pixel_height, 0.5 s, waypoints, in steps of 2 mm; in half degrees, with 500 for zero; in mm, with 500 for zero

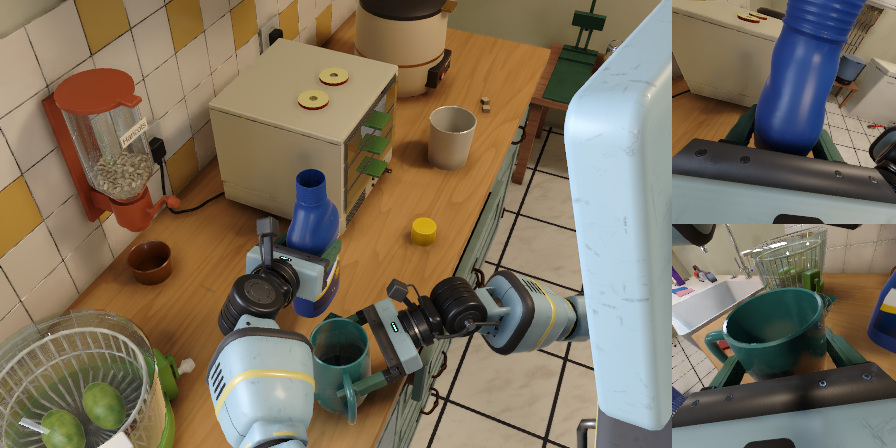R -7 824 521, -91 29 -31, -32 0 95, 94. L -40 716 677, 37 31 88, 92 -1 -38, 64. Camera 1784, 0 71 71, 100 1 0

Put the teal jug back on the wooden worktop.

R321372474500501500516 L313241535500500500497
